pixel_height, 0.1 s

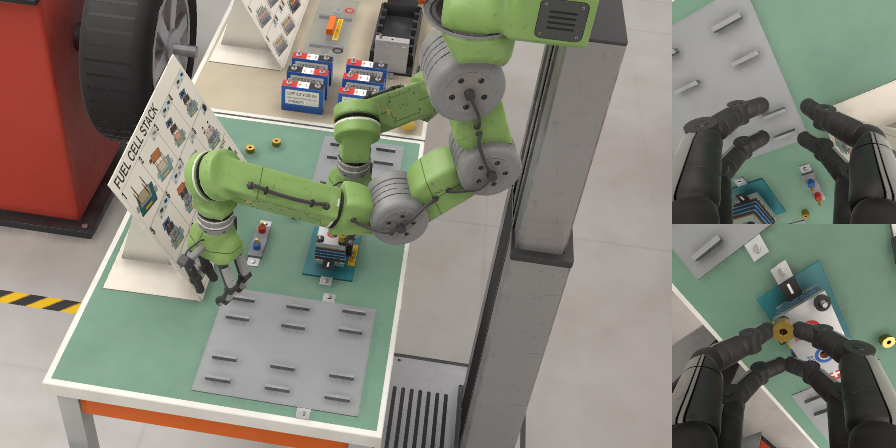R 83 1203 1304, 0 100 0, -79 0 62, 14, tips 18 -15 146, 18 15 146, -18 6 143, -18 -5 143. L -151 1188 1127, -3 100 -1, -83 -2 56, 28, tips 18 22 147, 18 -22 147, -18 -22 147, -18 22 146. Base. Camera 1296, 3 67 74, 100 -5 0

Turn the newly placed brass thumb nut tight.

R350231093500552500486t500516493i500479490m500486493r500514493 L215286107500500500501t500500501i500500500m500500500r500500500 B500500500
